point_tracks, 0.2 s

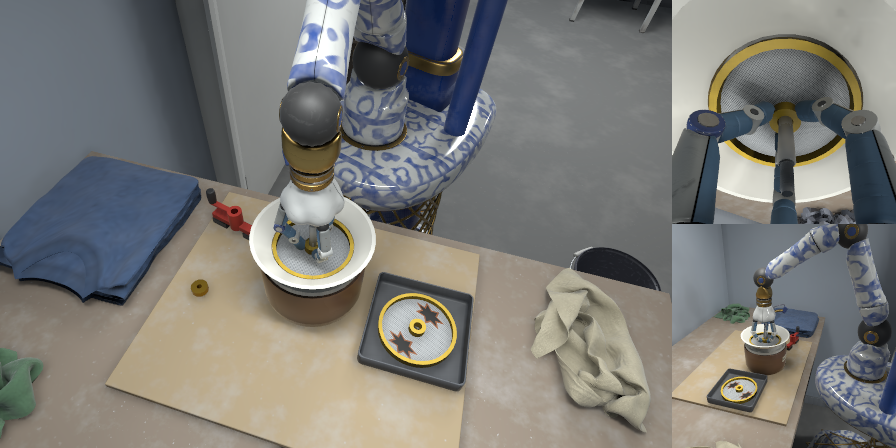R -37 32 717, -3 65 76, 99 10 -4, 21, tips 0 -18 145, 17 10 145, -15 9 145. Base. Camera 1507, 4 -65 -76
0: (311.2, 191.1, 0.625)
1: (299.4, 241.8, 0.718)
2: (324.3, 244.3, 0.716)
3: (0.000, -0.018, 0.145)
4: (0.017, 0.010, 0.145)
5: (-0.015, 0.009, 0.145)
base: (0.000, 0.000, 0.000)

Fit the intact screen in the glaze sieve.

0: (311.2, 191.5, 0.627)
1: (303.9, 242.6, 0.718)
2: (319.5, 244.2, 0.717)
3: (0.000, -0.012, 0.143)
4: (0.010, 0.006, 0.142)
5: (-0.009, 0.006, 0.142)
